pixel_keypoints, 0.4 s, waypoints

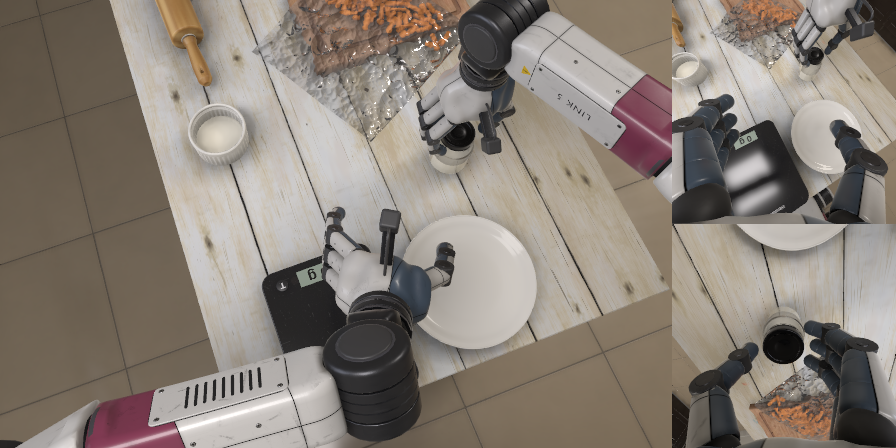R 178 -136 819, 1 32 95, -98 19 -6, 60, tips 0 -40 145, 23 31 147, 0 38 146, -23 31 147. L 62 23 658, 14 -43 89, 98 17 -7, 110, tips 0 65 145, 23 -63 146, 0 -63 146, -23 -62 147. Camera 830, -1 -32 -95

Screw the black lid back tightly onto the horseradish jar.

R650273445669330458586356453t500480500i500527500m500520501r500527500 L545612500609543499495512500t500500500i500500501m500500501r500500500
